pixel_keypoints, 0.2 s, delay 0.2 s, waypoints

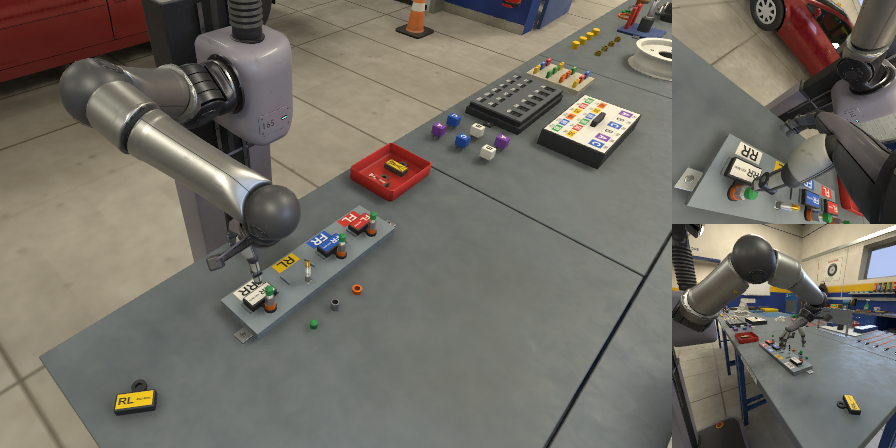R -146 60 762, -4 73 68, -50 -60 62, 72, tips 13 -3 104, 20 81 106, 5 82 105, -8 34 55. Base. Camera 1524, 4 -74 -68

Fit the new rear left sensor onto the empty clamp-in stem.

R330549370331669375360600392i500501500m500500500r500500500 B501501500
